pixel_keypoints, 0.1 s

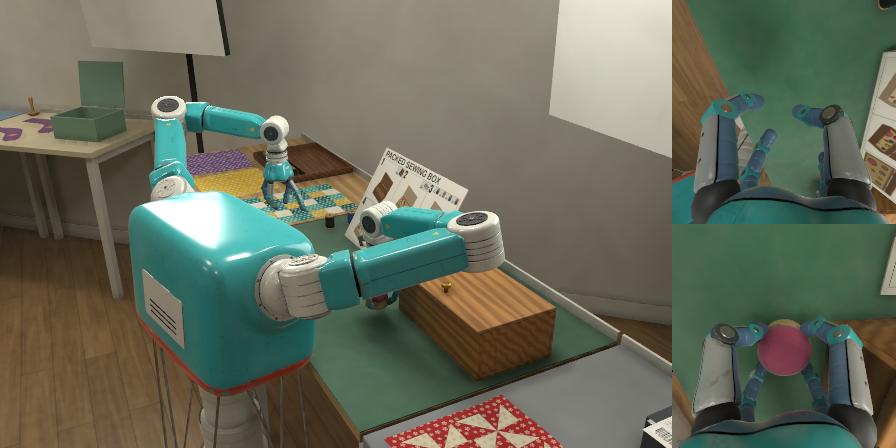R 95 172 1500, -1 85 52, 91 22 -34, 50, tips 0 -31 122, 32 0 123, 0 33 123, -32 0 123. L -159 -61 1803, 4 91 40, 52 -37 77, 29, tips 0 21 123, 37 0 123, 0 -21 123, -75 0 122. Base. Camera 825, -3 -92 -40

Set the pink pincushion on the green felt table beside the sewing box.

R541557510527614507549623512t500515495i477500491m500476491r523500491 L441408500450462502438472498t500500500i501500500m500500500r500500500 B500500500
